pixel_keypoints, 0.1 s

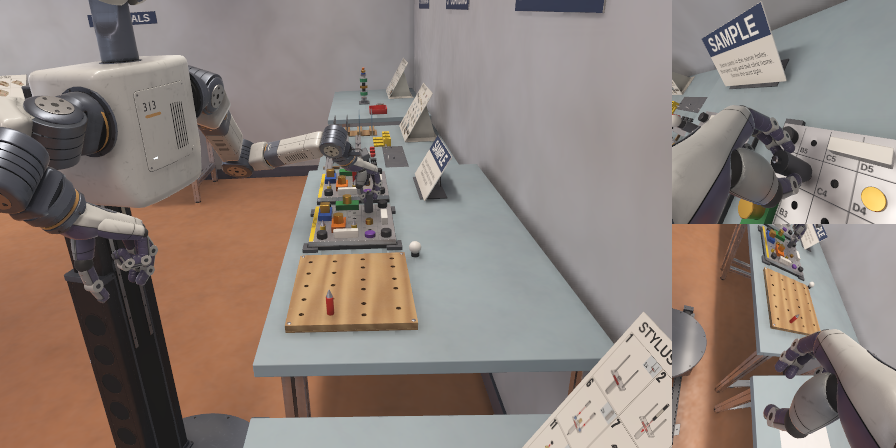R -300 82 709, 5 92 39, 54 -36 76, 39, tips 15 20 124, 24 74 126, 6 74 125, -10 40 66, -22 39 59. L 98 -82 1544, 9 91 40, -73 34 -59, 24, tips 15 -28 124, 24 -66 125, 6 -67 125, -10 -40 66, -21 -39 59. Base. Camera 589, -5 -92 -39

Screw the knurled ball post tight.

R265466500266601500303573500t500500500i499500500m500501500r500500500l500500500 L528401500527461502534456499t500496500i500503500m500501500r500500500l500500500 B500500500
